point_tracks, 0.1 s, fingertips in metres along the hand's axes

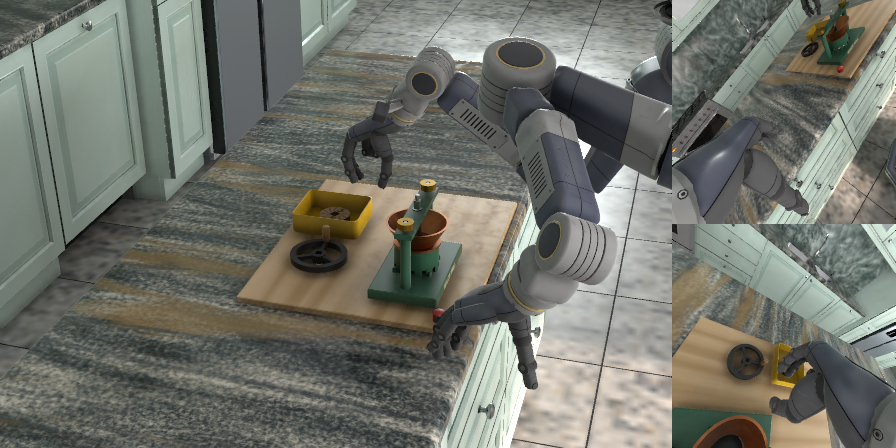R 58 -81 1859, 3 88 47, -80 -25 54, 38, tips 15 21 124, 24 73 126, 6 73 125, -10 40 66, -21 39 59. L 191 170 1326, 3 88 47, 73 30 -61, 96, tips 15 12 123, 21 -105 124, 4 -106 125, -13 -107 122, -28 -104 102. Base. Camera 1865, -3 -88 -47
0: (366.9, 111.9, 1.803)
1: (381.9, 180.3, 1.844)
2: (354.8, 172.6, 1.875)
3 thumb: (0.015, 0.021, 0.124)
4 index: (0.024, 0.073, 0.126)
5 middle: (0.006, 0.073, 0.125)
6 ring: (-0.010, 0.040, 0.066)
7 little: (-0.021, 0.039, 0.059)
10: (493.2, 276.7, 1.270)
11: (528.6, 378.5, 1.290)
12: (451.8, 342.7, 1.361)
13 thumb: (0.015, 0.012, 0.123)
14 index: (0.021, -0.105, 0.124)
15 middle: (0.004, -0.106, 0.125)
16 ring: (-0.013, -0.107, 0.122)
17 little: (-0.028, -0.104, 0.102)
base: (0.000, 0.000, 0.000)

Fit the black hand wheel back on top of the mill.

0: (344.2, 130.6, 1.816)
1: (360.1, 197.2, 1.860)
2: (331.0, 190.8, 1.885)
3 thumb: (0.014, 0.020, 0.124)
4 index: (0.024, 0.072, 0.125)
6 ring: (-0.010, 0.040, 0.065)
7 little: (-0.021, 0.039, 0.060)
10: (493.4, 276.7, 1.270)
11: (528.7, 378.4, 1.290)
12: (452.0, 342.6, 1.361)
14 index: (0.021, -0.106, 0.124)
